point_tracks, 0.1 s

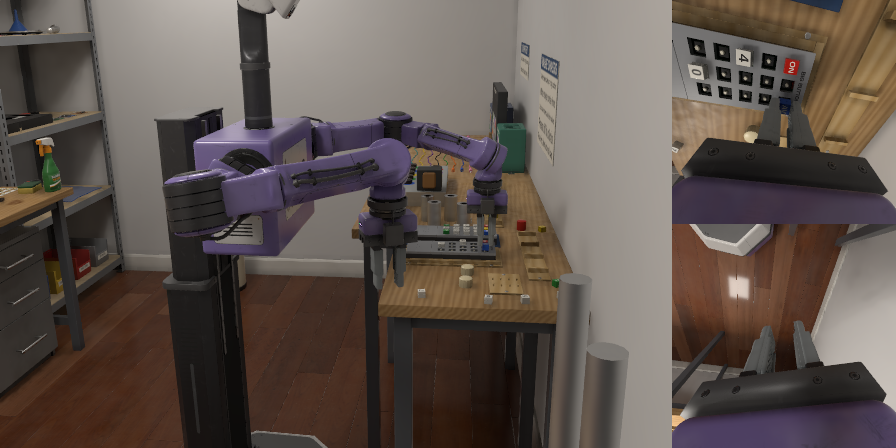R 94 99 1221, 3 96 29, 98 -8 17, 28. L 370 39 1683, 3 96 29, 98 2 -17, 15. Base. Camera 589, -3 -96 -29
0: (386.7, 214.1, 1.186)
1: (374.4, 279.8, 1.216)
2: (400.2, 277.2, 1.225)
10: (486.2, 191.6, 1.648)
11: (491.9, 238.9, 1.680)
12: (477.6, 238.6, 1.686)
base: (0.000, 0.000, 0.000)

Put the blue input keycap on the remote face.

0: (386.6, 214.0, 1.186)
1: (374.3, 279.8, 1.216)
2: (400.2, 277.2, 1.225)
10: (486.1, 193.5, 1.650)
11: (488.9, 240.7, 1.682)
12: (480.5, 240.5, 1.686)
